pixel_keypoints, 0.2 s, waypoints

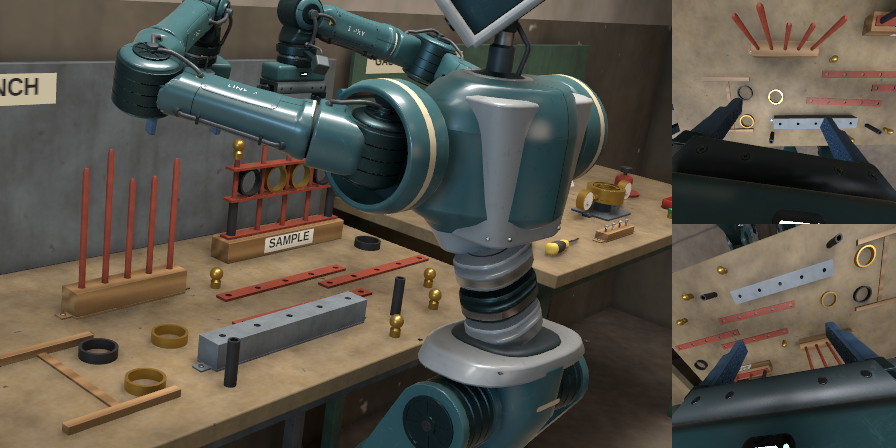R -84 -160 1607, -12 95 29, -70 13 -70, 110. L -256 -165 1553, -24 87 43, 81 -6 58, 110. Base. Camera 700, 12 -95 -29

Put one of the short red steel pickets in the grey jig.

R459260500478359500423366500 L361253499383353499313353499 B521517514
